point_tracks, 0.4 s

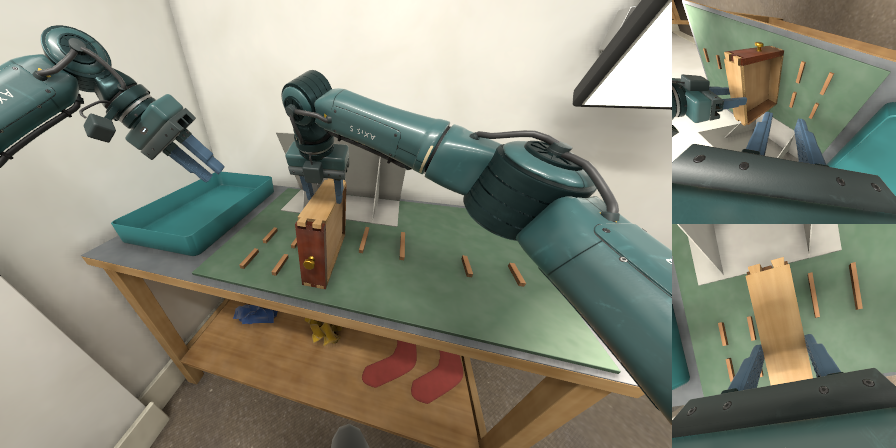R -26 -64 505, 8 60 80, 97 14 -20, 57. L -245 -104 435, 55 60 58, -82 28 50, 32. Base. Camera 410, 0 -84 -53
0: (315.6, 148.5, 0.409)
1: (307.2, 192.6, 0.513)
2: (340.1, 196.3, 0.497)
10: (144.5, 115.6, 0.366)
11: (202.1, 174.8, 0.449)
12: (216.7, 164.2, 0.422)
base: (0.000, 0.000, 0.000)

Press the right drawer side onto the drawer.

0: (316.0, 151.7, 0.416)
1: (309.8, 195.8, 0.516)
2: (337.3, 199.0, 0.503)
10: (144.3, 115.7, 0.366)
11: (202.0, 174.8, 0.449)
12: (216.6, 164.2, 0.422)
